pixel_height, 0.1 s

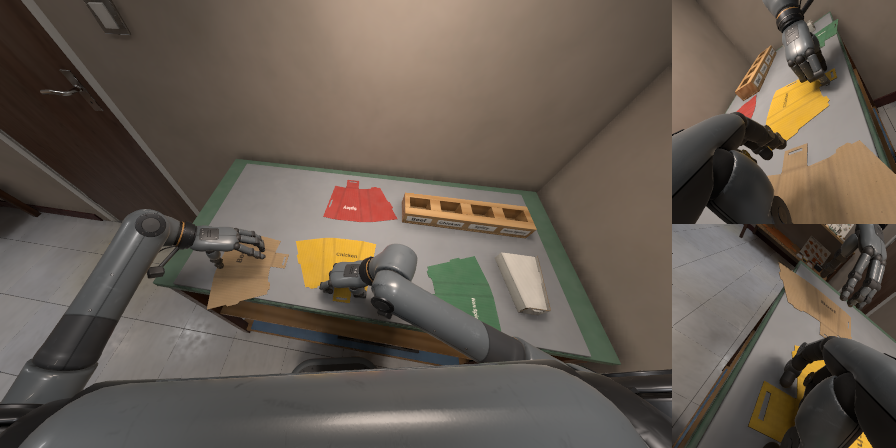R 19 616 215, -1 100 1, -96 -1 26, 37, tips 17 9 113, 27 80 115, 6 44 75, -13 40 67. L -264 557 287, 15 99 4, -95 16 -26, 96, tips 17 13 122, 29 -106 123, 6 -107 125, -18 -107 121. Base. Camera 631, 0 81 59, 100 0 0

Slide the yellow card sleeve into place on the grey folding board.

R342291010500500499501t500502499i500504499m500500500r500500500 L240257074
